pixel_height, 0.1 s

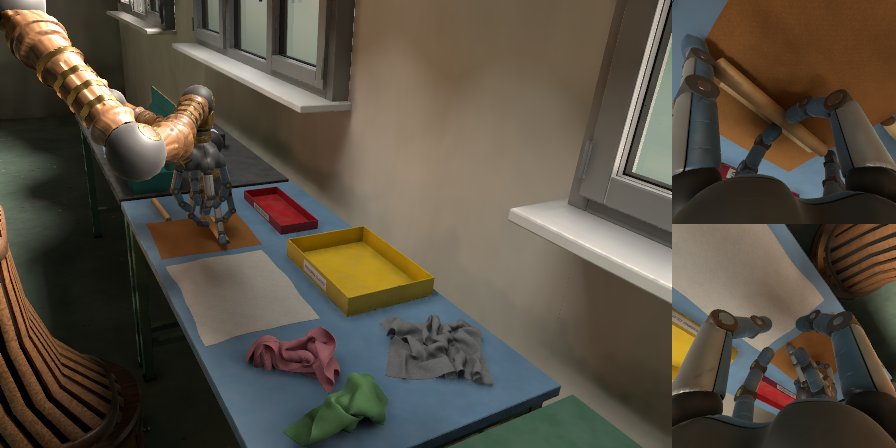R -333 589 1431, 0 100 0, -50 0 87, 54, tips 0 -37 179, 36 0 179, 0 36 179, -36 0 179. L -367 778 1709, -1 100 1, -89 0 -45, 15, tips 0 17 162, 127 0 173, 0 -18 163, -123 0 174. Base. Camera 808, 2 40 92, 100 -6 0

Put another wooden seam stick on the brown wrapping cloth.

R201203219500500500501t500500500i500500500m500500500r500500500 L212225029500500499485t500498498i506500496m500504497r500500500 B500500500
